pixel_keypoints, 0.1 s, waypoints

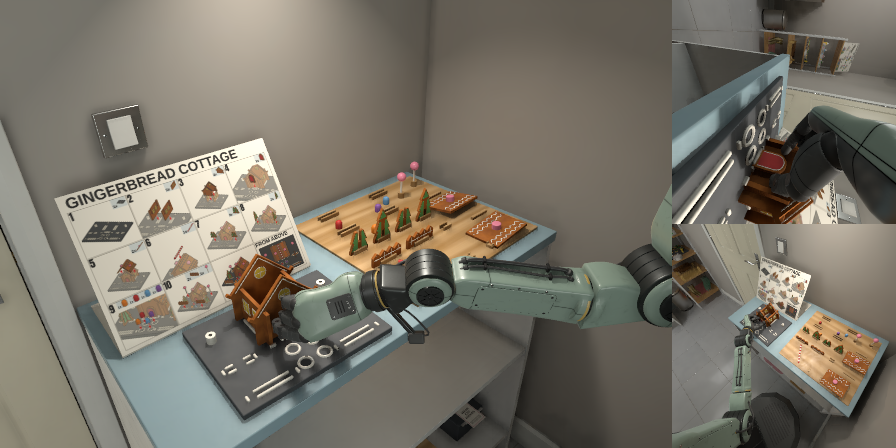R -75 163 864, -55 11 83, -77 30 -56, 23, tips 18 28 149, 19 85 151, 8 54 76, -13 52 68. Camera 631, -4 -87 -50

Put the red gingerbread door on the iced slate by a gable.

R497628475470616480448633476t500499500i499500500m500500501r500500500
